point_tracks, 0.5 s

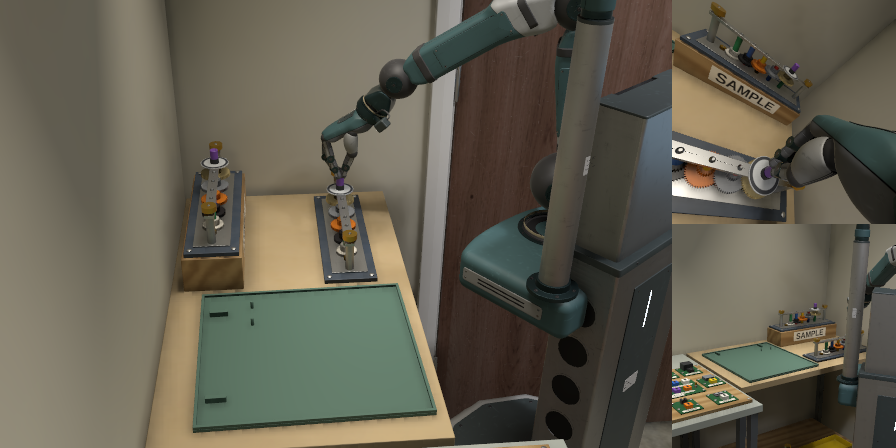R 8 -109 1659, 0 87 50, -95 -15 27, 0, tips 15 41 124, 24 48 125, 7 48 123. Base. Camera 1641, 0 -87 -49
0: (338.9, 116.3, 1.600)
1: (343.5, 171.1, 1.657)
2: (334.3, 169.8, 1.662)
3: (0.015, 0.041, 0.124)
4: (0.024, 0.048, 0.125)
5: (0.007, 0.048, 0.123)
base: (0.000, 0.000, 0.000)

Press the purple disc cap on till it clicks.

0: (338.8, 113.7, 1.597)
1: (346.4, 169.1, 1.652)
2: (331.5, 167.1, 1.661)
3: (0.015, 0.029, 0.124)
4: (0.025, 0.064, 0.126)
5: (0.006, 0.063, 0.125)
